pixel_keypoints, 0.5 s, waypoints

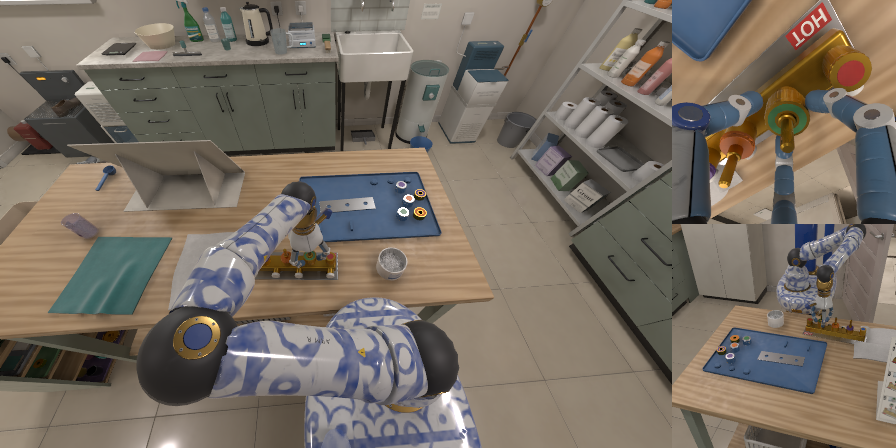R -81 93 719, 0 58 81, 35 76 -55, 42, tips 0 -29 146, 26 15 147, -24 14 146. Base. Head -4 54. Camera 1588, 0 -59 -81

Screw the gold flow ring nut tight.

R468510491460542472484545513t500498500i502501499m496501501 B500500500
